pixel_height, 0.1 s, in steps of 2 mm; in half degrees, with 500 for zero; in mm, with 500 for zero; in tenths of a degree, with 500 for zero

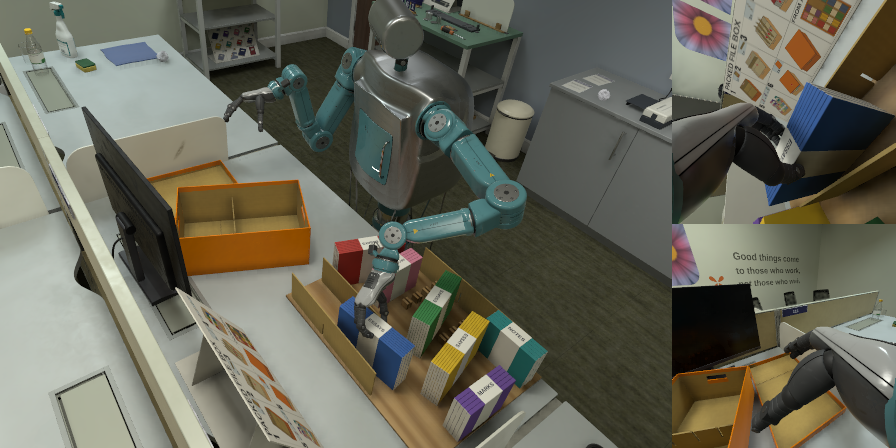R -243 800 1409, -27 70 -66, -96 -12 26, 96, tips 15 -12 123, 21 106 124, 4 106 125. L 164 958 747, 30 89 -34, 73 1 69, 44, tips 17 -19 124, 22 -78 126, 4 -78 125. Base. Camera 1862, 4 65 76, 100 -7 0

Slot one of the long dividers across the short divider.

R243122531t500500500i500500500m500500500 L380329454500500500485t499472492i499518496m500510498 B500500500
